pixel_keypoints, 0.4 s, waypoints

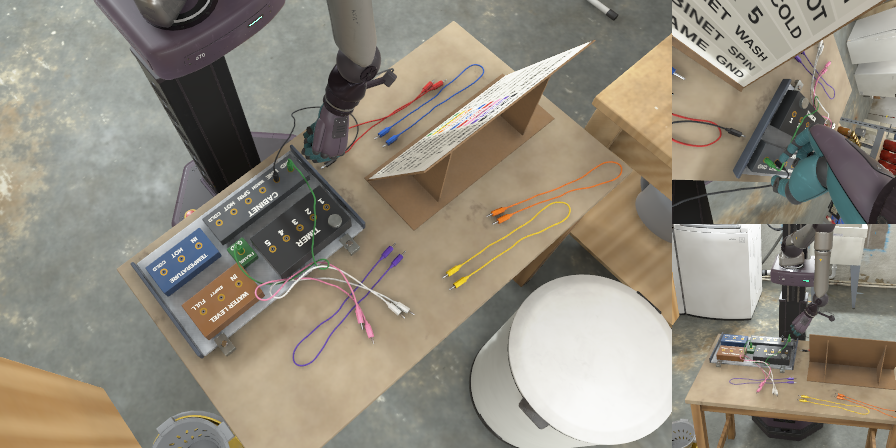R -51 -161 1196, -60 6 80, 20 98 9, 11, tips 15 28 125, 15 65 126, 6 44 74, -10 40 66, -21 39 60. Base. Camera 1149, -5 -38 -92

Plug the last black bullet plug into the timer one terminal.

R531321538485363513490378507t500499500i500500500m500500500r500500500l500500500 B500500500
